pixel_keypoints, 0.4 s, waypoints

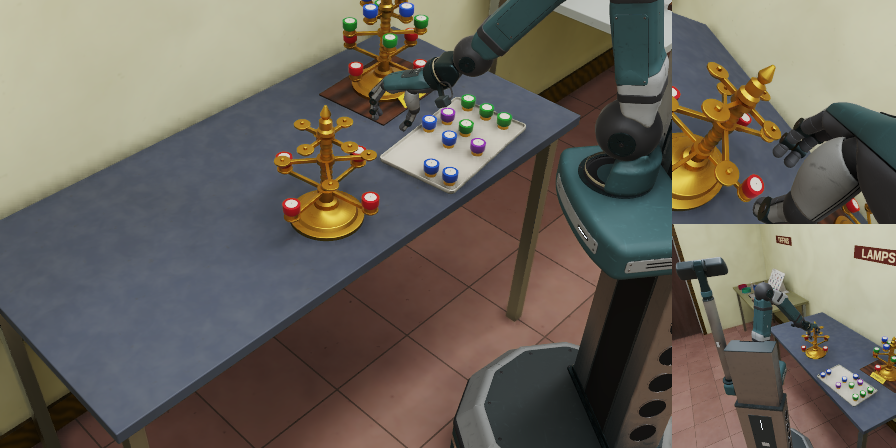R 112 -216 1758, -19 68 71, -87 -46 20, 44, tips 15 17 124, 24 76 125, 6 76 125. Base. Camera 1240, 0 -75 -66

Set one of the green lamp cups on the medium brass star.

R602258562592338553576314560t500500500i500500500m500500500 B500500500
